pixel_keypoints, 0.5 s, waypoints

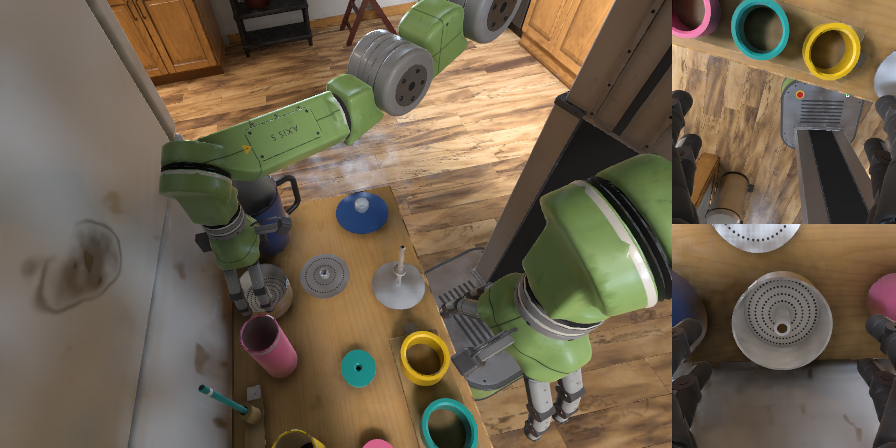R -144 90 610, 9 60 80, 18 78 -60, 118, tips 18 -67 147, 18 67 147, -18 67 147, -18 -67 147. L 192 157 400, 9 60 80, -43 -70 57, 126, tips 18 74 147, 18 -74 147, -18 -74 147, -18 74 147. Base. Camera 630, -9 -60 -80

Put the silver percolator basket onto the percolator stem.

R399519514419528513422630509t500501500i500500500m500500500r500500500 L699638498 B500500500
